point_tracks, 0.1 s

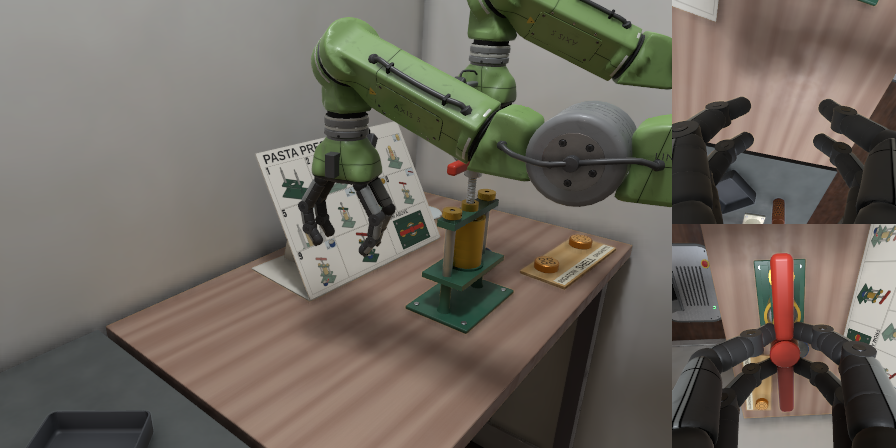R 231 -111 898, -3 92 40, -75 -29 60, 9, tips 18 -12 145, 18 13 146, -18 13 146, -18 -12 146. L 15 19 790, 1 92 38, 88 18 -44, 60, tips 19 38 146, 18 -38 147, -18 -37 146, -18 37 146. Base. Camera 522, 0 -92 -39
0: (484.5, 82.1, 0.850)
1: (482.4, 158.0, 0.889)
2: (466.5, 154.2, 0.907)
3: (0.018, -0.012, 0.145)
4: (0.018, 0.013, 0.146)
5: (-0.018, 0.013, 0.146)
6: (-0.018, -0.012, 0.146)
10: (345.5, 155.7, 0.744)
11: (370.2, 241.0, 0.772)
12: (321.5, 230.7, 0.807)
13: (0.019, 0.038, 0.146)
14: (0.018, -0.038, 0.147)
15: (-0.018, -0.037, 0.146)
16: (-0.018, 0.037, 0.146)
base: (0.000, 0.000, 0.000)

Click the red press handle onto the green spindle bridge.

0: (484.3, 86.4, 0.853)
1: (479.7, 161.3, 0.895)
2: (468.9, 158.7, 0.907)
3: (0.018, 0.019, 0.125)
4: (0.018, -0.032, 0.111)
5: (-0.018, -0.033, 0.110)
6: (-0.018, 0.032, 0.113)
10: (345.6, 155.6, 0.744)
11: (370.4, 241.0, 0.772)
12: (321.4, 230.7, 0.807)
15: (-0.018, -0.038, 0.147)
16: (-0.018, 0.038, 0.146)
